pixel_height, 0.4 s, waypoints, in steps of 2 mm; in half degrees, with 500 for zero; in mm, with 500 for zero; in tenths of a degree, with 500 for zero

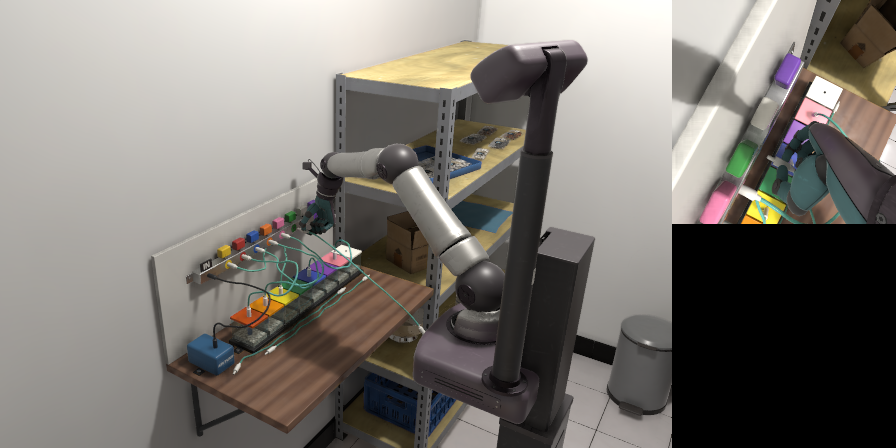R -97 785 1678, -61 68 -41, 38 70 60, 0, tips 19 35 106, 19 55 108, 7 45 62, -10 43 56, -22 42 51. Base. Camera 1854, 0 41 91, 100 0 0

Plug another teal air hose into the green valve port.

R300232534502500505499t501507497i501493496m500500501r500500500l500500500 B500500500
